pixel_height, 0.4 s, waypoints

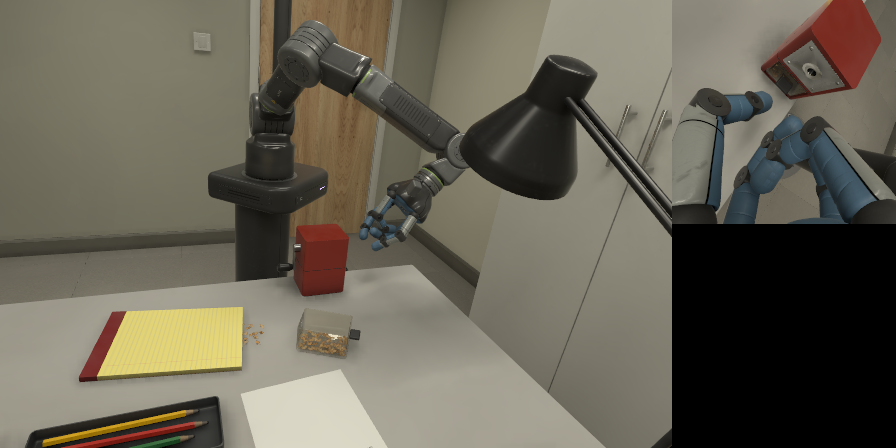R 103 333 747, -65 71 -29, -40 0 92, 35, tips 0 -25 146, -20 0 94, 0 26 147, 10 0 126. Camera 427, 3 38 92, 100 -9 0

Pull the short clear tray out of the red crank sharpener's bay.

R363250069500504503500t500500501i500500500m500500500r504500497
